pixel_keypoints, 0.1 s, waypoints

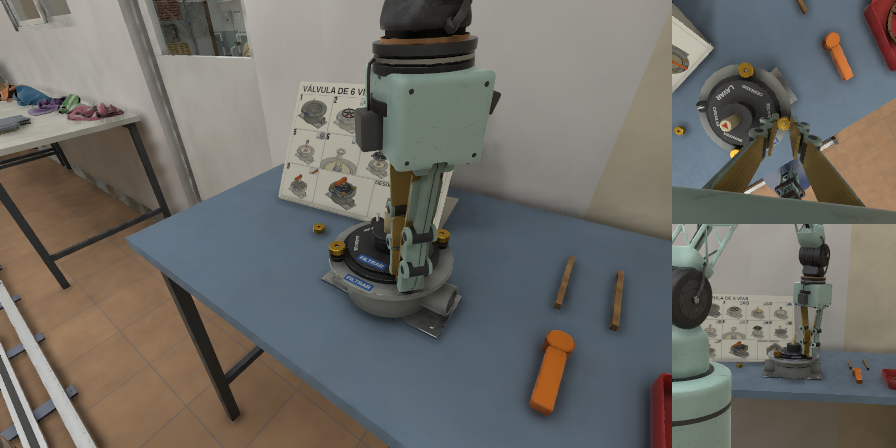R 93 56 429, 6 84 55, 16 53 -83, 22. Base. Camera 406, -6 -84 -54

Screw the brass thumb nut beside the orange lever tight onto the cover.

R574438501571550489567573512 B500501500
